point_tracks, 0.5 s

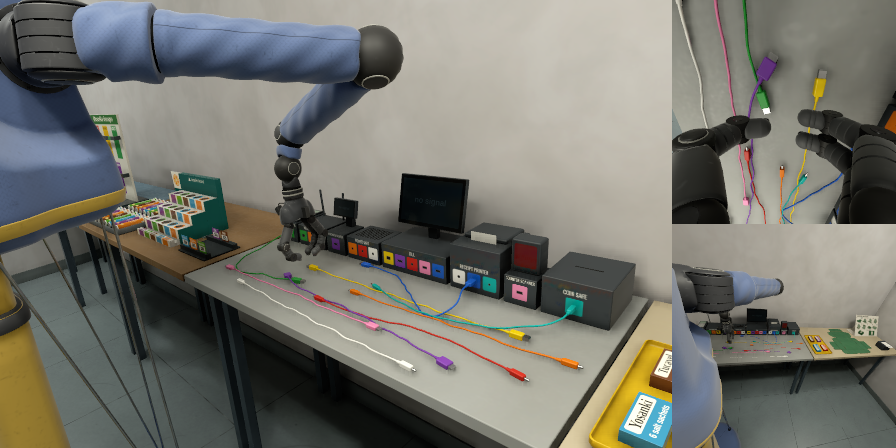R -89 96 1350, 17 96 23, 70 -28 65, 30, tips 0 -27 159, 15 25 160, -15 26 160. Base. Camera 570, -9 -95 -31
0: (296.7, 216.5, 1.323)
1: (298.2, 258.6, 1.334)
2: (310.8, 253.1, 1.366)
3: (0.000, -0.027, 0.159)
4: (0.015, 0.025, 0.160)
5: (-0.015, 0.026, 0.160)
base: (0.000, 0.000, 0.000)

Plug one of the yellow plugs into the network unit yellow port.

0: (297.2, 217.7, 1.329)
1: (303.1, 259.3, 1.339)
2: (309.1, 252.9, 1.384)
